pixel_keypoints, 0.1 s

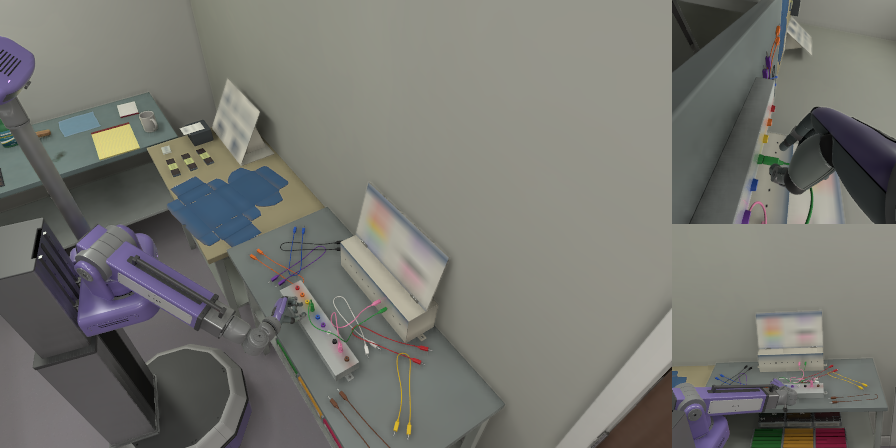R -122 296 1582, 82 7 56, -29 -80 52, 8, tips 15 28 122, 15 66 123, 6 36 87, -8 31 78, -18 31 69. Base. Camera 1392, -3 -71 -70

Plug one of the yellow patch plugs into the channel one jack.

R430629498462630499461623496t500501500i500500500m500500500r500500500l500501502
